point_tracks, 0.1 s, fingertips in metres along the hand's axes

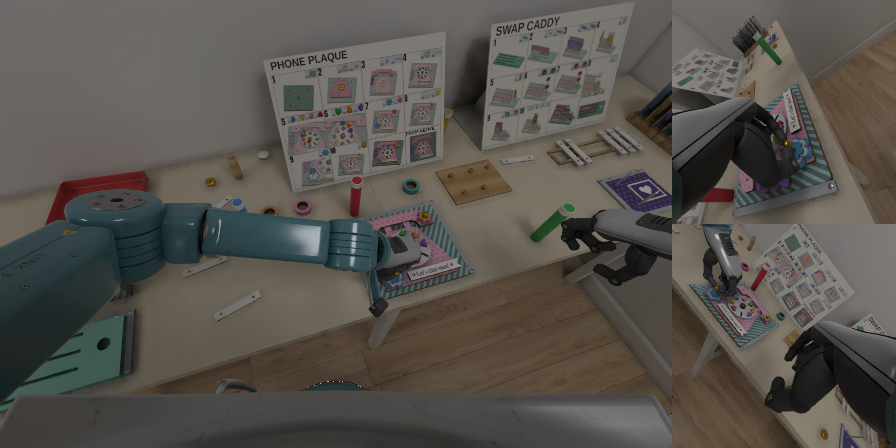R 392 57 480, 0 54 84, -50 -73 46, 17, tips 17 24 107, 17 70 107, 6 44 74. L 118 99 609, 2 53 85, -86 44 -26, 2, tips 19 -34 106, 19 -57 108, 7 -45 63. Base. Head 0 57. Camera 1388, 0 -54 -84
0: (647.2, 217.1, 0.379)
1: (592.2, 268.2, 0.472)
2: (571.4, 249.8, 0.489)
3 thumb: (0.017, 0.024, 0.107)
4 index: (0.017, 0.070, 0.107)
5 middle: (0.006, 0.044, 0.074)
10: (403.9, 243.7, 0.507)
11: (389.0, 274.7, 0.606)
12: (398.0, 269.3, 0.612)
13 thumb: (0.019, -0.034, 0.106)
14 index: (0.019, -0.057, 0.108)
15 middle: (0.007, -0.045, 0.063)
base: (0.000, 0.000, 0.000)
head: (0.000, 0.999)

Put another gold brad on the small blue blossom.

0: (647.1, 217.1, 0.379)
1: (592.2, 268.3, 0.472)
2: (571.3, 249.7, 0.489)
5 middle: (0.007, 0.044, 0.074)
10: (402.6, 246.1, 0.512)
11: (389.1, 275.5, 0.612)
12: (397.0, 270.6, 0.617)
13 thumb: (0.019, -0.046, 0.100)
14 index: (0.021, -0.044, 0.100)
